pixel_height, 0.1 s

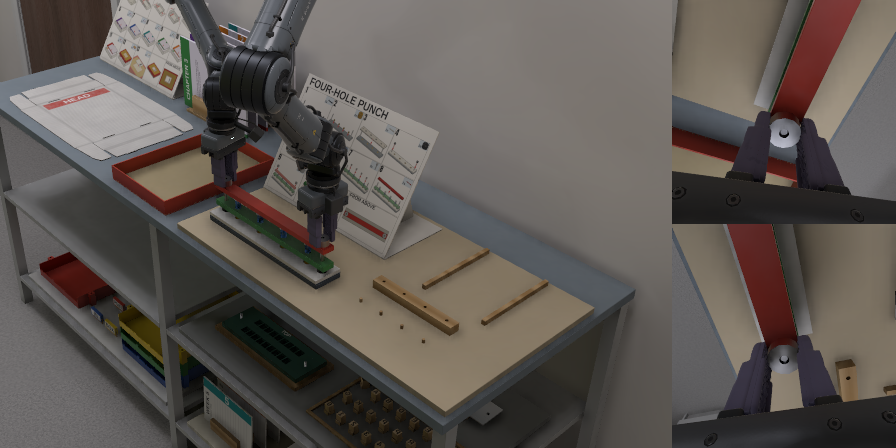R -8 1021 1587, 0 100 0, 77 0 64, 27. L -232 1020 1828, 0 100 0, -60 0 -80, 27. Base. Camera 1145, 1 53 85, 100 -2 0

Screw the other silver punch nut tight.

R322236124500554499473 L225177126500553500473 B500500500
